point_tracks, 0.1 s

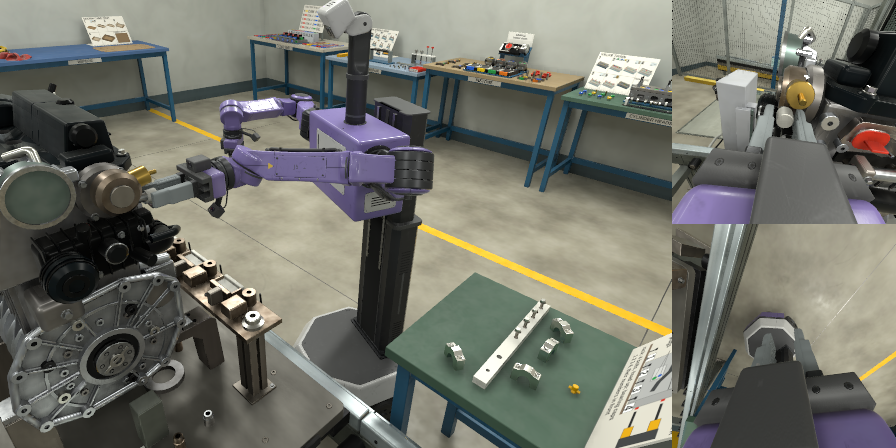R -374 -208 1665, -3 87 49, 7 -48 87, 30. L -329 -52 802, -69 34 -64, -72 -36 59, 29. Base. Camera 823, 3 -87 -49
0: (232.5, 136.6, 1.606)
1: (233.4, 170.1, 1.643)
2: (236.9, 165.1, 1.686)
10: (210.6, 176.2, 0.879)
11: (146.4, 189.8, 0.817)
12: (159.5, 198.7, 0.788)
base: (0.000, 0.000, 0.000)

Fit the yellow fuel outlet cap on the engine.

10: (211.4, 175.5, 0.881)
11: (147.4, 189.1, 0.819)
12: (160.6, 197.9, 0.789)
